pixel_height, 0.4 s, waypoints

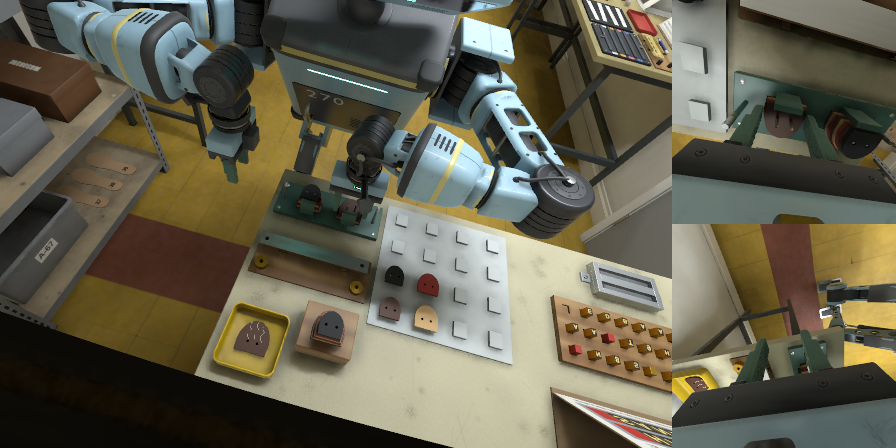R -123 540 462, 0 100 0, 23 0 97, 46. L 127 611 433, 1 100 0, -97 1 23, 57. Base. Camera 650, 13 84 53, 99 -15 0

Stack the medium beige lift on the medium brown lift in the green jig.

R237167110 L350207043500500500504
